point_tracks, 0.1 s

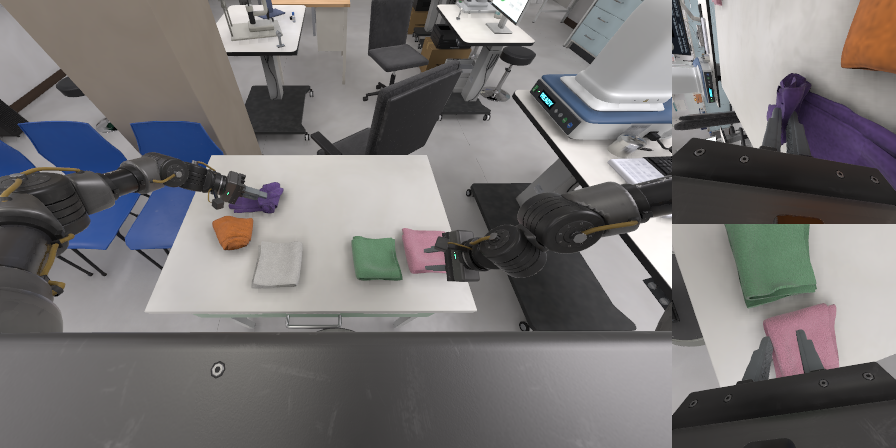R 251 93 595, -31 21 93, 0 -97 23, 34. L -251 -94 765, 80 21 56, -59 42 69, 8. Base. Camera 1436, 0 -53 -85
0: (468.2, 254.2, 0.484)
1: (430.4, 268.4, 0.589)
2: (428.4, 248.0, 0.601)
10: (223.4, 185.0, 0.697)
11: (259.9, 197.7, 0.775)
12: (262.9, 193.5, 0.755)
base: (0.000, 0.000, 0.000)

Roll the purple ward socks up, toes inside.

0: (468.2, 254.2, 0.483)
1: (430.4, 268.4, 0.589)
2: (428.5, 247.9, 0.601)
10: (223.4, 185.3, 0.699)
11: (260.0, 197.6, 0.775)
12: (262.6, 194.0, 0.758)
